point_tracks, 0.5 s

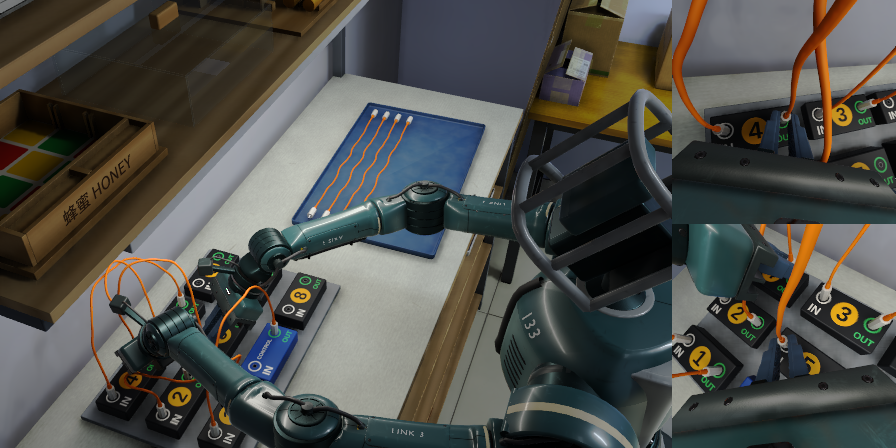R -232 206 1274, -57 77 29, -46 -59 67, 12. L -350 226 1250, -47 30 83, 68 -48 55, 13. Base. Camera 1882, 0 -76 -65
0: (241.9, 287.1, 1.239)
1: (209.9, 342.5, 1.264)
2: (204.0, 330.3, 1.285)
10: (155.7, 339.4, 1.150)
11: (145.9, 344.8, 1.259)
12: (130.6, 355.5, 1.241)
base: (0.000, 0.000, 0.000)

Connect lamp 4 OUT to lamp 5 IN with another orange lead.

0: (243.1, 294.2, 1.252)
1: (210.9, 346.7, 1.281)
2: (207.2, 339.0, 1.295)
10: (157.9, 347.2, 1.163)
11: (145.5, 354.5, 1.268)
12: (136.3, 361.1, 1.257)
